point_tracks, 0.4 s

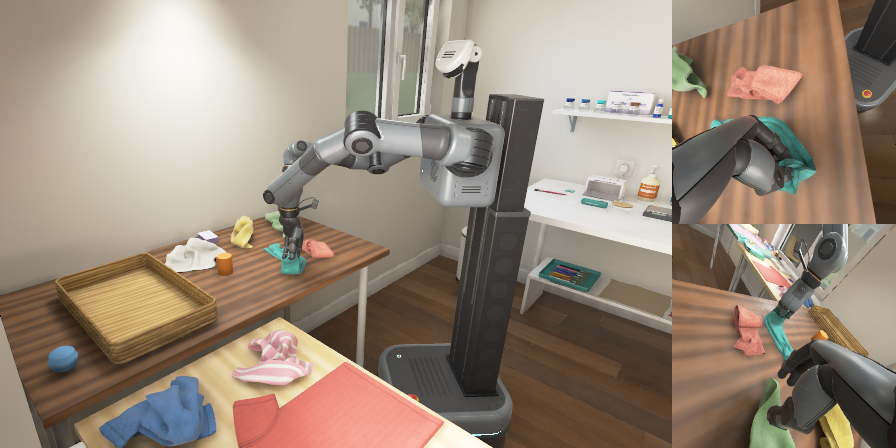R -175 -60 1647, -1 94 35, -16 34 -93, 40, tips 17 18 124, 26 76 124, 6 75 125, -15 75 121. L -139 106 1354, -11 96 -25, -11 -26 -96, 0, tips 17 -41 122, 24 -56 124, 6 -56 124, -13 -51 121. Base. Camera 1378, 2 -93 -36
0: (289.7, 178.1, 1.605)
1: (292.4, 205.5, 1.675)
2: (288.4, 210.2, 1.619)
3: (0.017, 0.018, 0.124)
4: (0.026, 0.076, 0.124)
5: (0.006, 0.075, 0.125)
6: (-0.015, 0.075, 0.121)
10: (296.8, 220.0, 1.384)
11: (291.3, 255.1, 1.345)
12: (292.6, 256.2, 1.364)
13: (0.017, -0.041, 0.122)
14: (0.024, -0.056, 0.124)
15: (0.006, -0.056, 0.124)
16: (-0.013, -0.051, 0.121)
base: (0.000, 0.000, 0.000)

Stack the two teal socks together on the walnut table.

0: (289.7, 178.1, 1.605)
1: (292.4, 205.5, 1.674)
2: (288.4, 210.3, 1.619)
6: (-0.015, 0.076, 0.121)
10: (299.0, 224.2, 1.417)
11: (292.9, 256.9, 1.362)
12: (294.1, 258.8, 1.381)
13: (0.019, -0.054, 0.117)
14: (0.023, -0.046, 0.121)
15: (0.006, -0.052, 0.122)
16: (-0.013, -0.052, 0.121)
